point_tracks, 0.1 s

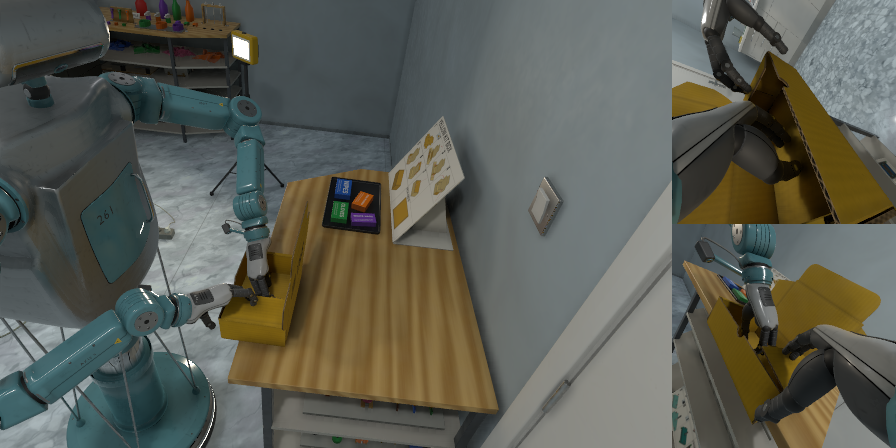R -240 200 921, 21 54 81, 82 -55 16, 87, tips 15 -4 124, 21 97 125, 4 99 125. L -178 170 1052, 23 76 60, -7 -60 79, 32, tips 15 -24 124, 20 -70 124, 4 -72 125. Base. Camera 818, 9 -78 -62
0: (205.1, 289.0, 0.823)
1: (209.3, 324.5, 0.912)
2: (249.8, 297.1, 0.929)
3: (0.015, -0.004, 0.124)
4: (0.021, 0.097, 0.125)
5: (0.004, 0.099, 0.125)
10: (250.3, 255.3, 0.980)
11: (267.3, 281.2, 1.073)
12: (266.0, 295.8, 1.031)
13: (0.015, -0.024, 0.124)
14: (0.020, -0.070, 0.124)
15: (0.004, -0.072, 0.125)
base: (0.000, 0.000, 0.000)

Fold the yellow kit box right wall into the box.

0: (210.1, 288.7, 0.825)
1: (210.1, 329.0, 0.903)
2: (249.4, 299.3, 0.936)
5: (0.004, 0.098, 0.125)
10: (250.9, 257.7, 0.987)
11: (267.4, 282.0, 1.083)
12: (266.2, 297.5, 1.041)
13: (0.016, -0.022, 0.124)
14: (0.021, -0.072, 0.125)
